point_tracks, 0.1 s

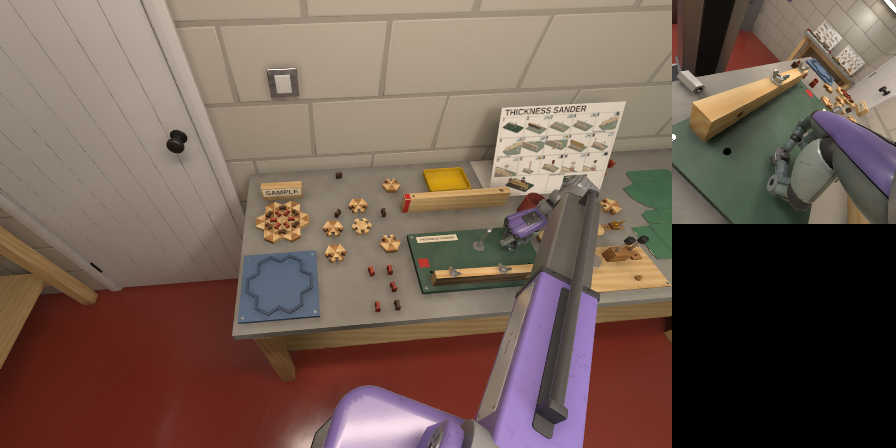R 537 67 954, 0 60 80, -97 20 -16, 1, tips 19 32 104, 19 63 104, 7 33 71, -8 29 65, -17 31 57. Base. Camera 831, 0 -61 -80
0: (529.3, 221.0, 0.858)
1: (512.6, 244.0, 0.956)
2: (506.6, 245.4, 0.952)
3: (0.019, 0.032, 0.104)
4: (0.019, 0.063, 0.104)
5: (0.007, 0.033, 0.071)
6: (-0.008, 0.029, 0.065)
7: (-0.017, 0.031, 0.057)
base: (0.000, 0.000, 0.000)

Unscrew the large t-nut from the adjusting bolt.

0: (529.0, 221.5, 0.859)
1: (512.6, 244.4, 0.957)
2: (506.2, 245.9, 0.954)
3: (0.019, 0.031, 0.104)
4: (0.019, 0.064, 0.104)
5: (0.007, 0.033, 0.072)
7: (-0.016, 0.031, 0.057)
